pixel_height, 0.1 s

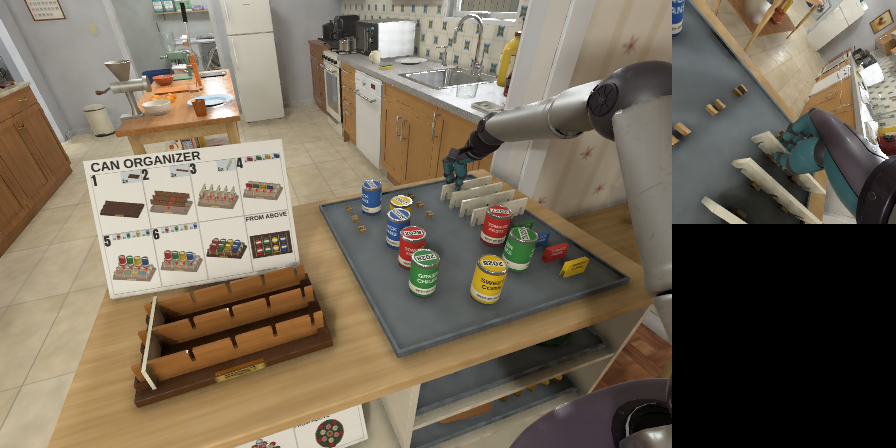R 327 477 871, 16 98 8, -44 0 90, 2, tips 15 37 125, 21 55 126, 4 54 125, -13 51 122, -28 52 109. Base. Camera 528, -3 57 82, 100 5 0

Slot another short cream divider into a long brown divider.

R454182058500500500498t501515495i499491497m500498499r501497499l500499500 B500500500
